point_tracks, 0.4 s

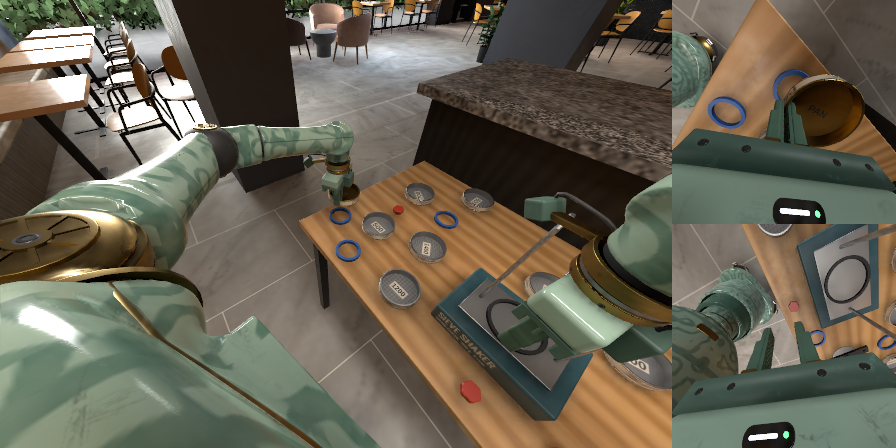R 230 133 275, -1 67 74, 91 -30 28, 30. L 6 -75 717, 1 67 74, 43 -68 60, 4. Base. Camera 575, 0 -67 -74
0: (612.9, 287.0, 0.186)
1: (507.8, 340.6, 0.268)
2: (535.4, 322.8, 0.282)
10: (336.7, 167.8, 0.628)
11: (338.5, 197.4, 0.724)
12: (335.3, 202.0, 0.710)
base: (0.000, 0.000, 0.000)

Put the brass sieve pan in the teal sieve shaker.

0: (648.6, 308.6, 0.181)
1: (525.3, 348.9, 0.269)
2: (563.5, 344.0, 0.272)
10: (336.7, 167.7, 0.627)
11: (338.2, 197.6, 0.723)
12: (335.5, 201.5, 0.711)
